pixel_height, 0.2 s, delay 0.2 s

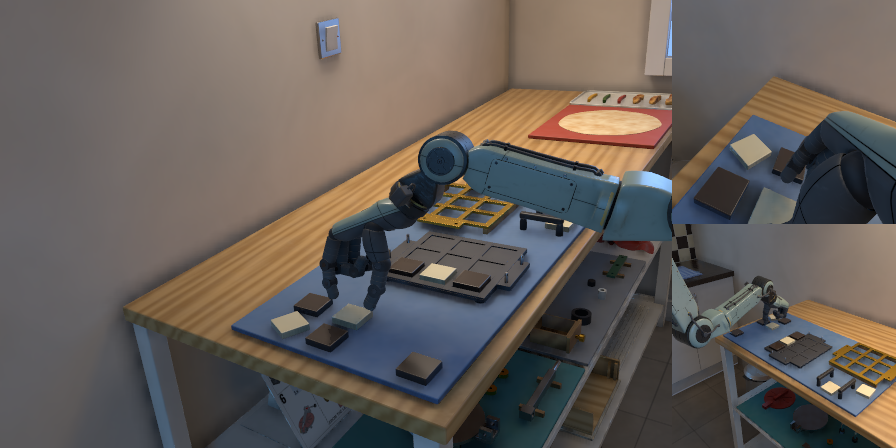R -21 500 891, -20 94 -26, -81 0 59, 31, tips 20 21 149, 20 91 150, 8 52 89, -13 49 80. Camera 559, -4 39 92, 100 9 0

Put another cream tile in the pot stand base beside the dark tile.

R352308032500500500505t500496500i500504500m499500499r500500500
